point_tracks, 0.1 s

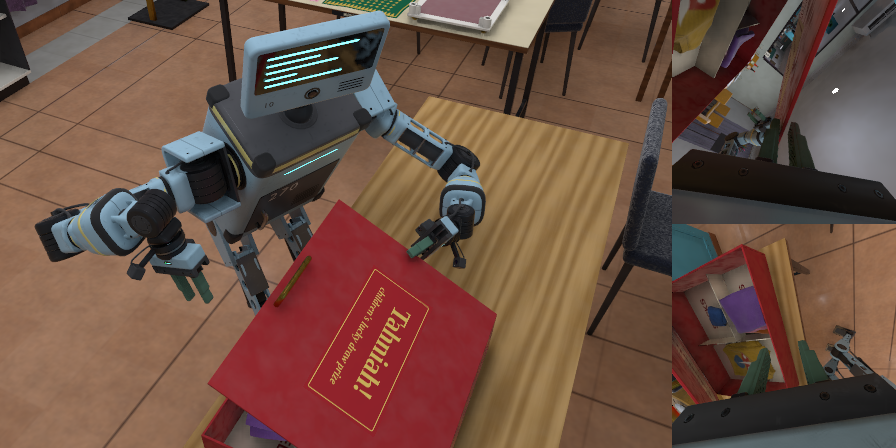R -281 145 1296, 29 79 54, -85 -4 53, 40. L 168 70 1445, -67 36 -65, 44 -51 -74, 14. Base. Camera 2056, 0 -74 -67
0: (171.6, 248.7, 1.231)
1: (207.9, 295.5, 1.280)
2: (186.3, 292.6, 1.311)
10: (439.0, 233.8, 1.523)
11: (413.0, 250.1, 1.433)
12: (405.3, 257.1, 1.458)
base: (0.000, 0.000, 0.000)

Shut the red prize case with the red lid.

0: (171.4, 248.7, 1.231)
1: (207.8, 295.5, 1.280)
2: (186.2, 292.6, 1.311)
10: (435.3, 237.2, 1.535)
11: (408.1, 253.7, 1.447)
12: (401.5, 261.2, 1.472)
